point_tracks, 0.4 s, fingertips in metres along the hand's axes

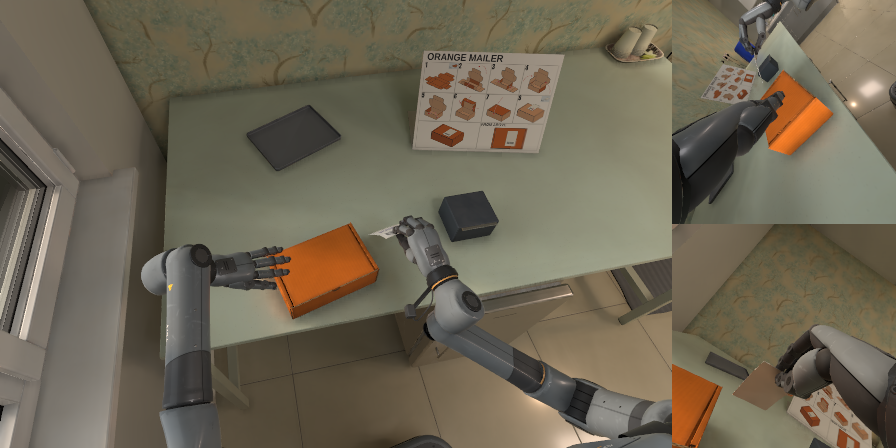R 148 21 889, -33 -29 90, -16 -92 -35, 0, tips 17 41 122, 24 52 124, 6 54 124, -13 49 120. L -207 136 897, -2 36 93, -92 36 -16, 27, tips 58 -103 74, 33 -140 100, 6 -153 102, -22 -144 97. Base. Camera 1938, 2 -55 -84
0: (427.3, 250.3, 0.781)
1: (399.6, 235.9, 0.893)
2: (398.7, 227.9, 0.886)
3 thumb: (0.017, 0.041, 0.122)
4 index: (0.024, 0.052, 0.124)
5 middle: (0.006, 0.054, 0.124)
6 ring: (-0.013, 0.049, 0.120)
10: (234.1, 268.6, 0.785)
11: (236.2, 285.5, 0.893)
12: (255.4, 277.9, 0.900)
13 thumb: (0.058, -0.103, 0.074)
14 index: (0.033, -0.140, 0.100)
15 middle: (0.006, -0.153, 0.102)
16 ring: (-0.022, -0.144, 0.097)
base: (0.000, 0.000, 0.000)

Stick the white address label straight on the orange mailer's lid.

0: (381.5, 260.3, 0.779)
1: (358.0, 244.5, 0.889)
2: (356.6, 236.7, 0.882)
3 thumb: (0.018, 0.049, 0.119)
4 index: (0.023, 0.044, 0.120)
5 middle: (0.006, 0.051, 0.122)
10: (234.3, 268.5, 0.785)
11: (236.3, 285.5, 0.893)
12: (255.7, 277.8, 0.900)
14 index: (0.033, -0.142, 0.098)
